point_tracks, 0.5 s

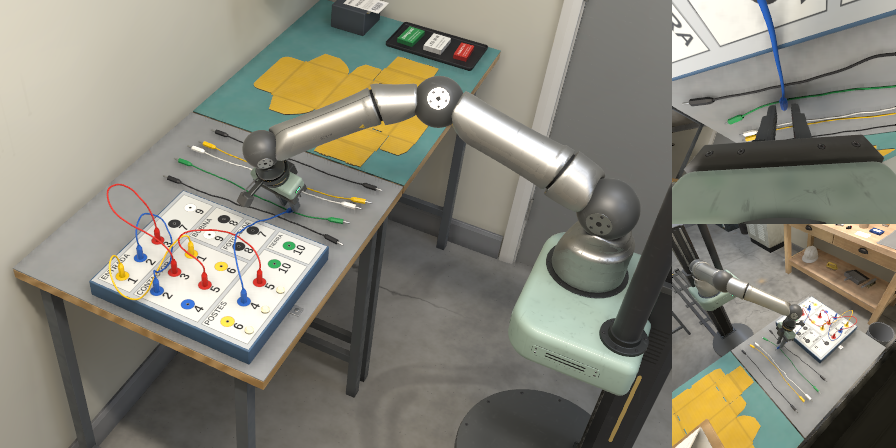R -103 -48 1914, 20 45 87, -80 -44 42, 21. Camera 1284, 6 -74 -67
0: (274.4, 174.3, 1.810)
1: (295.9, 205.4, 1.906)
2: (281.8, 197.6, 1.923)

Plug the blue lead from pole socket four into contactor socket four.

0: (275.7, 179.5, 1.824)
1: (297.4, 210.0, 1.919)
2: (283.6, 202.2, 1.937)
